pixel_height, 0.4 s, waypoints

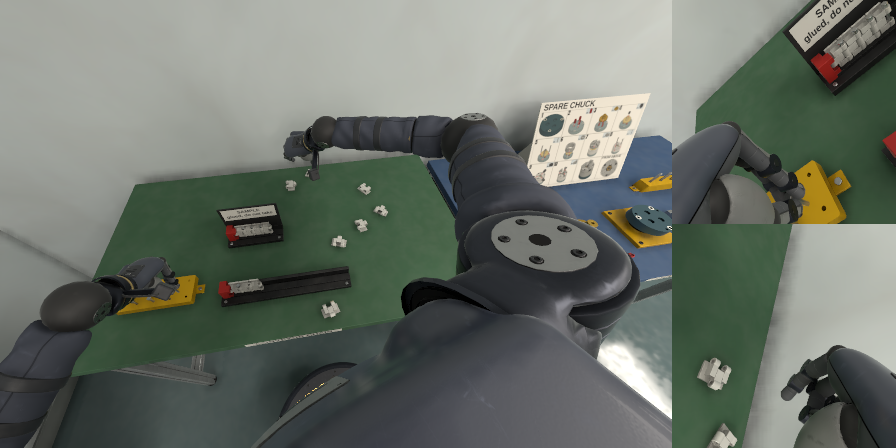R -109 523 642, 10 85 52, -98 0 19, 33, tips 14 14 125, 15 80 126, 7 44 74, -10 40 66, -22 39 60. L -392 559 226, -5 100 1, 16 2 -99, 0, tips 15 -39 125, 24 -51 126, 7 -55 126, -10 -41 59, -21 -41 53. Base. Head -39 54. Camera 650, 0 81 59, 100 0 0

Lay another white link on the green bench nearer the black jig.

R307165058496511501501t500500500i500500500m499500500r500500499l500500499 L170286090500500500500t501493498i499503499m500504498r500500500l500500500 E501500
